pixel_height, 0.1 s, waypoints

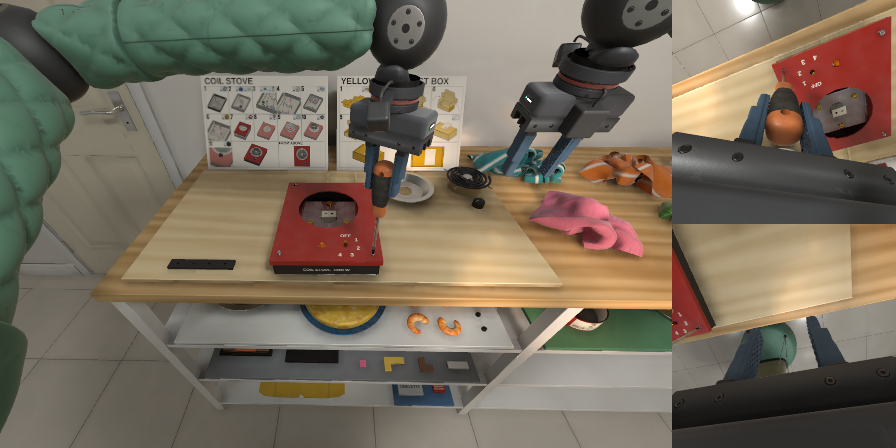R 304 212 378, 0 99 14, 100 0 -2, 50. L 75 239 370, -1 100 -3, -82 0 57, 32. Base. Camera 476, 0 66 75, 100 0 0

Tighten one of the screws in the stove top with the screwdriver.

R527166264500500500500 L381184235500501500490 B500500500
